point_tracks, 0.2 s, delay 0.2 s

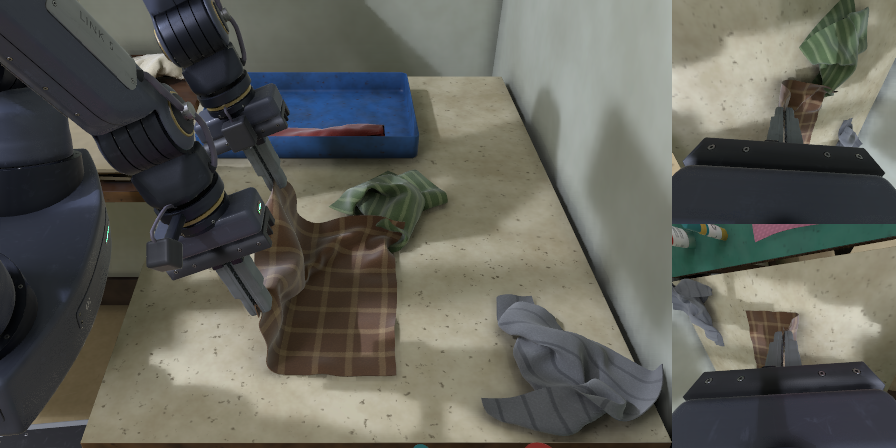R -84 81 741, 39 75 54, -92 31 23, 3. L -82 -61 937, 39 74 54, 92 -31 -24, 3. Base. Camera 611, 0 -81 -59
0: (200.7, 214.6, 0.676)
1: (265.8, 296.0, 0.738)
2: (246.8, 302.1, 0.743)
10: (232.4, 103.8, 0.872)
11: (281.9, 175.2, 0.934)
12: (266.8, 180.7, 0.940)
base: (0.000, 0.000, 0.000)

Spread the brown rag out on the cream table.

0: (174.0, 243.6, 0.697)
1: (233.6, 322.5, 0.761)
2: (214.4, 327.4, 0.766)
10: (210.9, 129.2, 0.893)
11: (256.1, 199.4, 0.958)
12: (240.6, 204.0, 0.962)
